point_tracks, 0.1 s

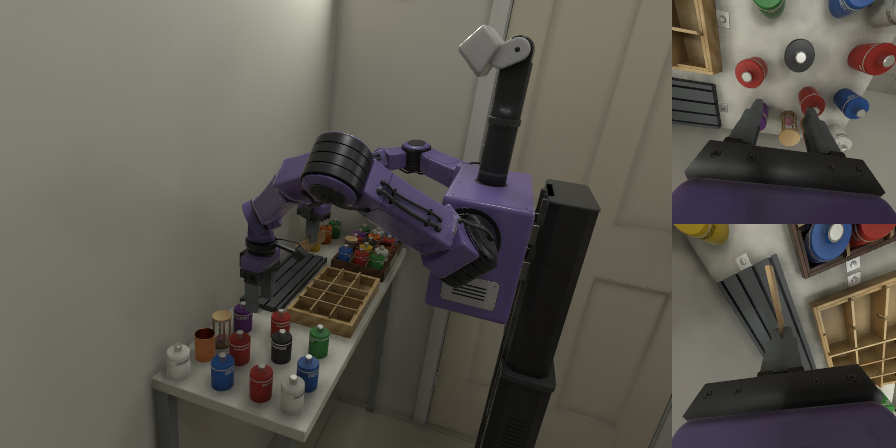R -77 44 1452, -10 93 36, 86 26 -45, 3. L -175 173 1057, -9 93 36, -36 30 -88, 57. Base. Camera 677, 9 -93 -36
0: (313.7, 201.0, 1.410)
1: (307.6, 236.1, 1.457)
2: (313.6, 238.1, 1.447)
10: (260.3, 251.1, 1.014)
11: (249.9, 306.6, 1.023)
12: (266.8, 291.5, 1.091)
base: (0.000, 0.000, 0.000)

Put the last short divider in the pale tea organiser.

0: (318.2, 198.9, 1.392)
1: (312.9, 234.6, 1.440)
2: (317.5, 236.7, 1.428)
10: (260.1, 251.0, 1.014)
11: (249.7, 306.4, 1.023)
12: (266.6, 291.3, 1.091)
